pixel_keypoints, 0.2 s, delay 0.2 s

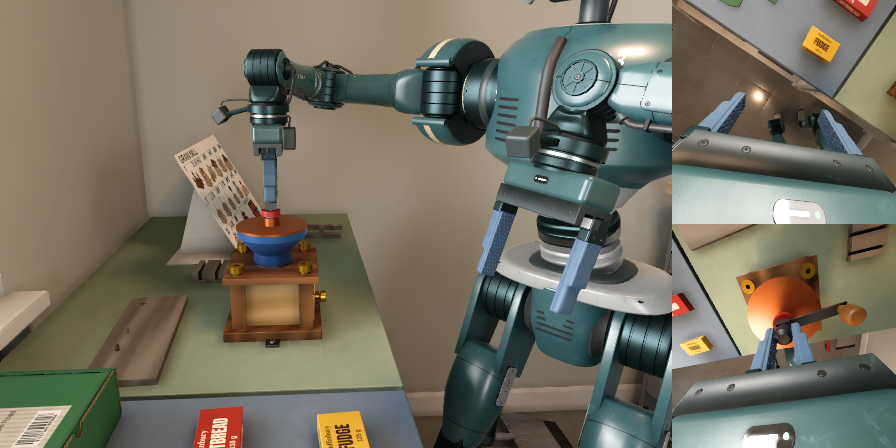R -114 -54 911, -1 96 28, -6 -28 96, 22. L 198 61 552, -29 95 14, -39 -25 89, 102. Base. Camera 444, 0 -96 -28

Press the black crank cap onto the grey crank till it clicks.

R433362504435468509436461499
